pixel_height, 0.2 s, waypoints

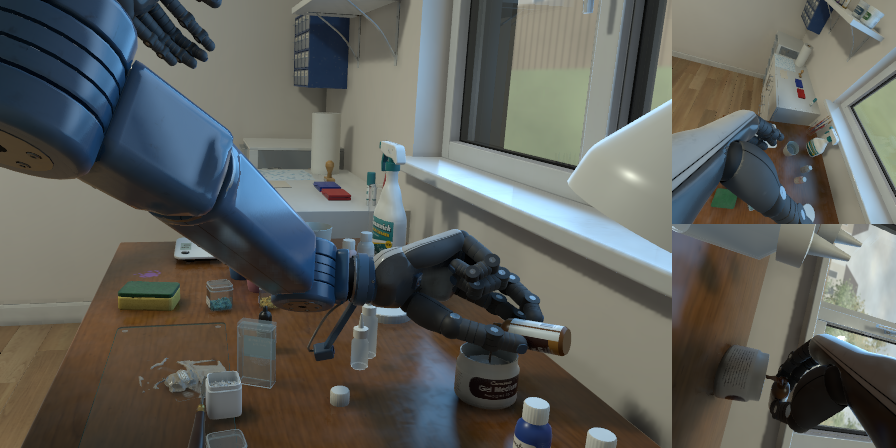R 238 293 710, 82 29 -49, 56 -26 79, 25, tips 21 43 176, 34 91 178, 9 88 178, -14 61 79, -31 59 72. L -224 -87 1093, 81 58 -2, 27 -41 -87, 136, tips 21 15 175, 30 -148 177, 6 -149 178, -18 -150 173, -40 -147 146. Camera 397, 1 23 97, 100 -4 0

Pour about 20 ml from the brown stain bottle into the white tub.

R518330104508501511486t501510498i499496499m500496499r500500500l501499501 L206023485500500500500
